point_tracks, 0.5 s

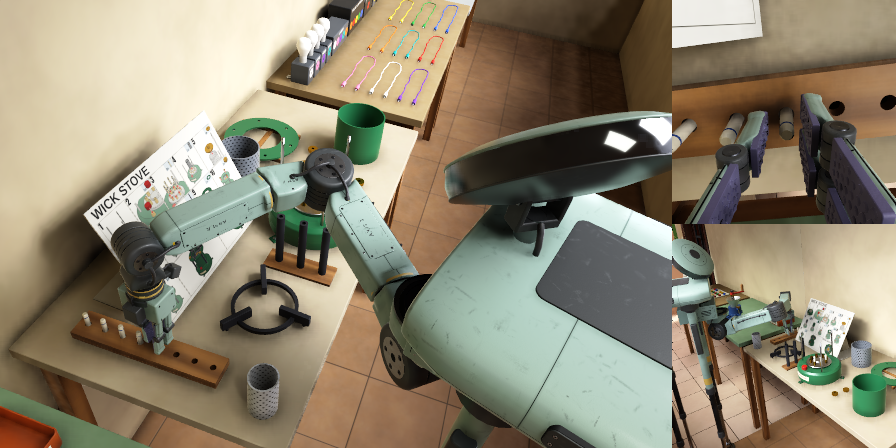R -352 221 1051, -10 74 67, 90 36 -25, 22. Base. Camera 959, 10 -73 -67
0: (146.7, 296.6, 0.971)
1: (146.0, 331.7, 1.056)
2: (163.6, 340.5, 1.046)
base: (0.000, 0.000, 0.000)

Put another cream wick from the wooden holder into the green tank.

0: (146.8, 296.8, 0.971)
1: (150.6, 334.1, 1.054)
2: (159.0, 338.4, 1.049)
